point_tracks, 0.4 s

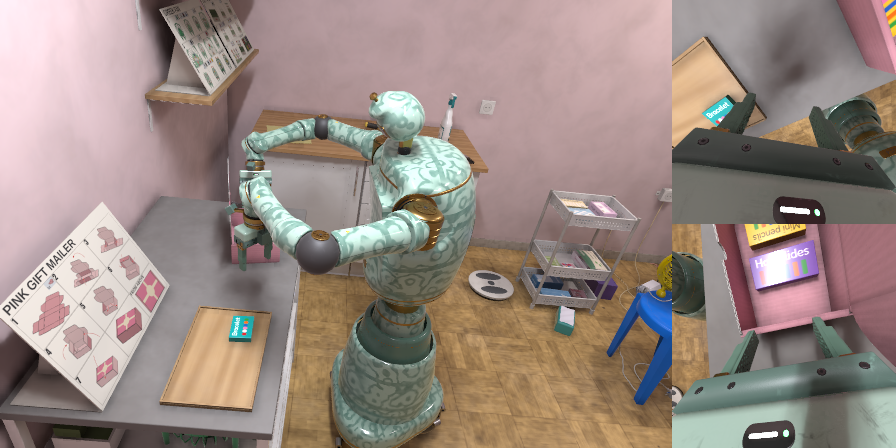R -285 -70 1609, 0 99 10, -97 2 -23, 76. L -224 100 1260, -11 85 52, 67 -32 67, 76. Base. Camera 877, 10 -85 -51
0: (254.4, 169.4, 1.597)
1: (268.6, 203.2, 1.620)
2: (241.2, 203.6, 1.598)
10: (255.1, 222.4, 1.198)
11: (267.7, 252.6, 1.292)
12: (240.5, 265.6, 1.228)
base: (0.000, 0.000, 0.000)

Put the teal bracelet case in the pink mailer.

0: (254.5, 171.4, 1.600)
1: (268.6, 205.1, 1.625)
2: (241.3, 205.5, 1.603)
10: (248.9, 241.5, 1.142)
11: (265.6, 274.7, 1.226)
12: (231.1, 283.1, 1.182)
